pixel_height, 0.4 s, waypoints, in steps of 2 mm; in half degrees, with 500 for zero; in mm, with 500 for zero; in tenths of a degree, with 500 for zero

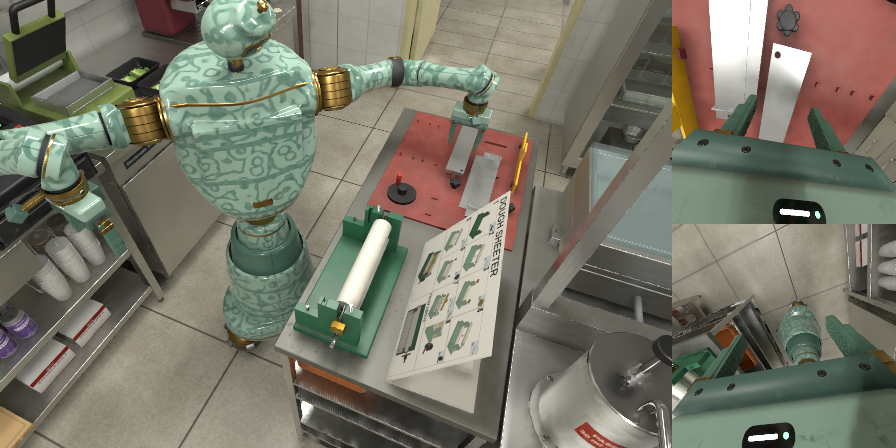R -471 640 523, 0 100 0, -86 0 51, 110. L 420 796 1055, 0 100 0, -92 0 40, 71. Base. Camera 1780, 1 75 66, 100 -1 0

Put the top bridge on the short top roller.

R097236570 L463140488500500500495
